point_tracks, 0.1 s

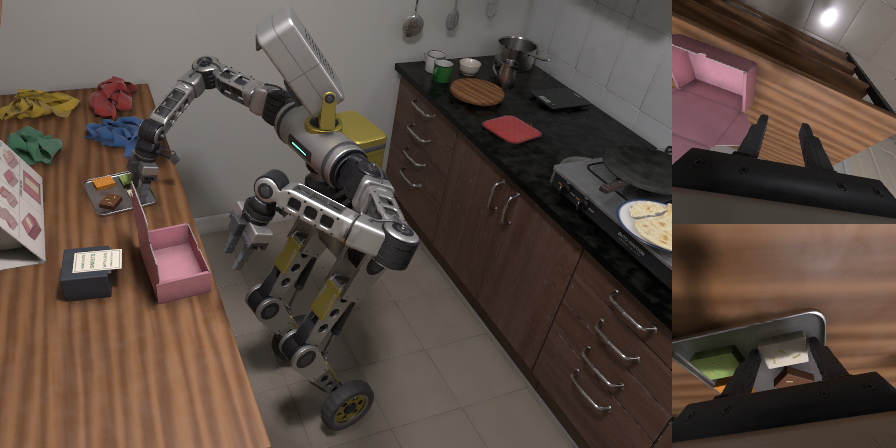R -605 -95 1893, -33 83 44, 52 55 -65, 68. L -233 75 1416, -46 74 48, 47 67 -58, 44. Base. Camera 1141, 8 -79 -60
0: (144.6, 157.3, 1.840)
1: (132.5, 184.5, 1.922)
2: (141.5, 199.4, 1.865)
10: (254.2, 216.4, 1.358)
11: (238.4, 265.7, 1.398)
12: (227.9, 246.1, 1.435)
base: (0.000, 0.000, 0.000)

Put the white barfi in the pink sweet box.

0: (144.5, 157.0, 1.839)
1: (133.2, 185.4, 1.916)
2: (140.8, 197.9, 1.868)
